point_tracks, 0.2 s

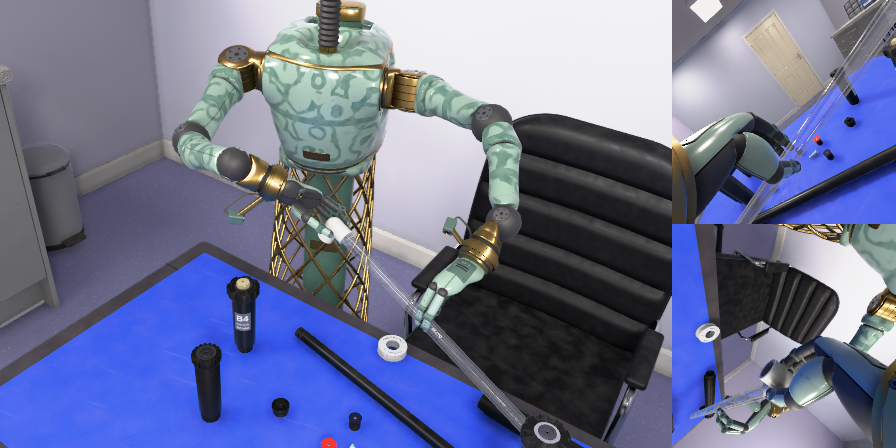R -3 10 1074, 65 69 -30, 59 -22 77, 19, tips 12 22 104, 18 52 105, 3 56 105. L 143 152 1005, -38 86 35, 51 -11 85, 14, tips 13 -26 104, 18 -53 105, 3 -54 105. Camera 848, 6 -83 -56
0: (288.7, 181.3, 1.110)
1: (326.5, 231.6, 1.059)
2: (340.2, 226.3, 1.089)
3: (0.012, 0.022, 0.104)
4: (0.018, 0.052, 0.105)
5: (0.003, 0.056, 0.105)
10: (459.5, 255.5, 0.963)
11: (429.5, 316.3, 1.019)
12: (421.0, 321.5, 0.990)
13: (0.013, -0.026, 0.104)
14: (0.018, -0.053, 0.105)
15: (0.003, -0.054, 0.105)

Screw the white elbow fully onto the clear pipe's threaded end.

0: (288.3, 182.5, 1.112)
1: (329.2, 230.9, 1.065)
2: (337.5, 227.8, 1.083)
3: (0.015, 0.050, 0.094)
4: (0.017, 0.035, 0.098)
5: (0.004, 0.045, 0.101)
10: (460.0, 253.4, 0.961)
11: (428.9, 316.0, 1.011)
12: (424.0, 319.0, 0.993)
13: (0.018, -0.061, 0.085)
14: (0.016, -0.027, 0.093)
15: (0.004, -0.041, 0.099)
